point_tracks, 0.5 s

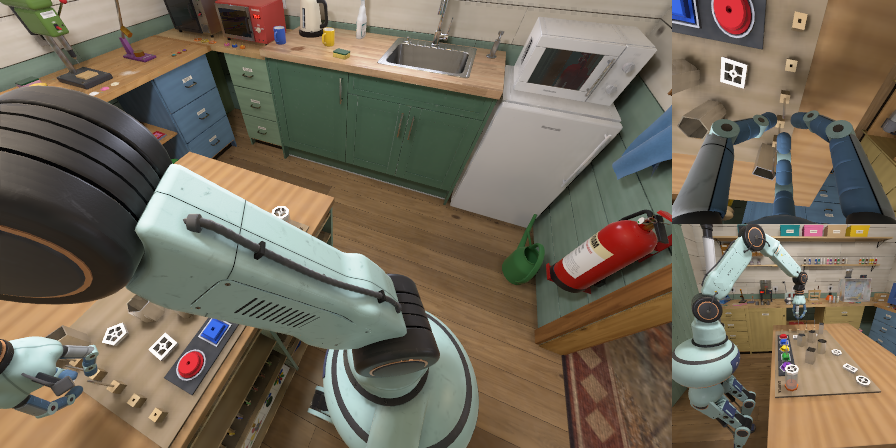R -467 280 463, 0 61 79, -69 57 -44, 19, tips 0 -18 146, 15 9 146, -15 9 147. Base. Camera 669, 0 -62 -78
0: (8.9, 367.1, 0.368)
1: (88.1, 369.3, 0.471)
2: (63.2, 387.6, 0.454)
3: (0.000, -0.018, 0.146)
4: (0.015, 0.009, 0.146)
5: (-0.015, 0.009, 0.147)
base: (0.000, 0.000, 0.000)

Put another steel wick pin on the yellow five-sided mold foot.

0: (30.3, 368.9, 0.394)
1: (95.3, 375.1, 0.493)
2: (81.4, 385.5, 0.482)
3: (0.000, -0.010, 0.146)
4: (0.008, 0.005, 0.147)
5: (-0.008, 0.004, 0.147)
